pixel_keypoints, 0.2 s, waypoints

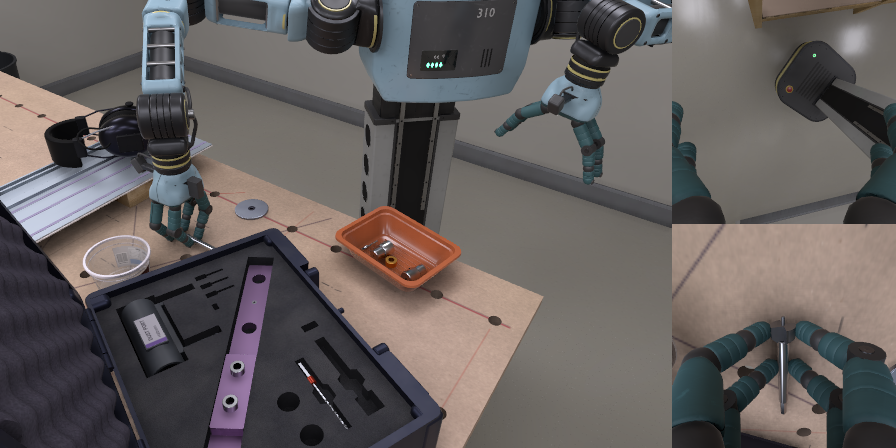R -262 15 949, -2 80 60, 50 -51 70, 17, tips 19 -17 131, 19 16 131, -19 11 132, -19 -12 132. L 353 -118 919, -18 76 62, -72 -53 45, 112, tips 19 82 121, 19 -82 121, -19 -82 121, -19 82 121. Camera 606, 2 -80 -60

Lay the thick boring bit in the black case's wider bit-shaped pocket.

R339425501345517507353509495t500515494i500477489m500478487r500524487 L740297499t500501500i500500500m500500499r500500500
